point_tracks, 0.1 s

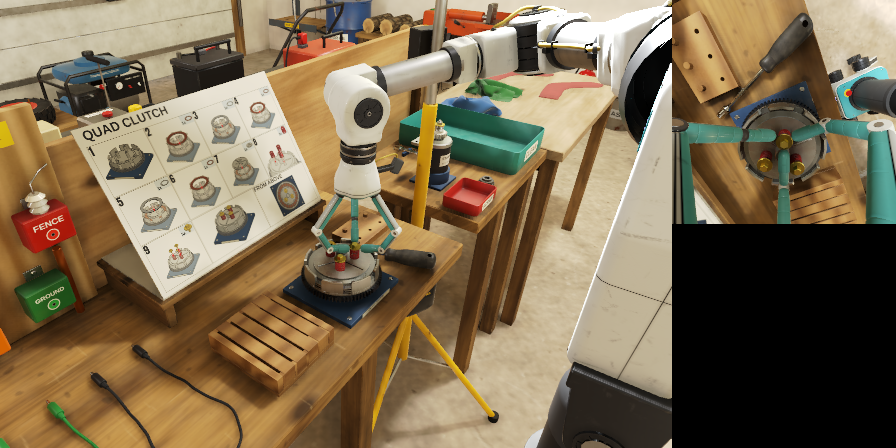R 35 62 895, 0 84 54, -1 54 -84, 24, tips 0 -19 168, 16 9 168, -16 9 168. Base. Camera 591, 0 -84 -54
0: (355.5, 200.4, 0.830)
1: (353.4, 248.9, 0.914)
2: (354.0, 263.1, 0.877)
3: (0.000, -0.019, 0.168)
4: (0.016, 0.009, 0.168)
5: (-0.016, 0.009, 0.168)
base: (0.000, 0.000, 0.000)

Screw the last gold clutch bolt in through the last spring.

0: (355.3, 200.3, 0.830)
1: (345.7, 250.6, 0.909)
2: (362.0, 261.5, 0.881)
3: (0.000, -0.018, 0.168)
5: (-0.017, 0.010, 0.168)
